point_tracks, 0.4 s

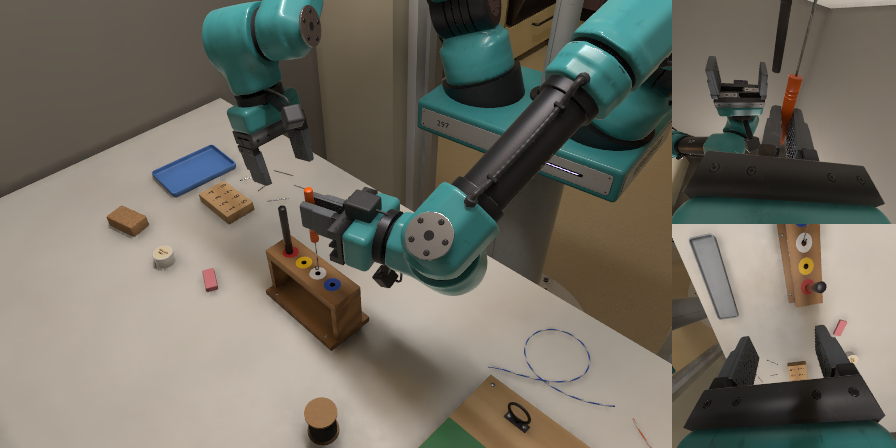R -81 -91 844, 24 84 49, -73 49 -47, 70. L -28 -16 742, -85 -30 43, -52 60 -61, 11. Camera 690, -7 -75 -66
0: (256.0, 85.9, 0.786)
1: (303.9, 149.6, 0.865)
2: (257.0, 175.9, 0.823)
10: (395.5, 238.7, 0.691)
11: (307.3, 217.5, 0.733)
12: (319.9, 203.8, 0.752)

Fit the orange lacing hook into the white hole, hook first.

0: (255.8, 86.0, 0.786)
1: (303.8, 149.6, 0.865)
2: (256.9, 176.0, 0.823)
10: (395.7, 244.6, 0.697)
11: (308.9, 222.5, 0.740)
12: (320.1, 210.2, 0.757)
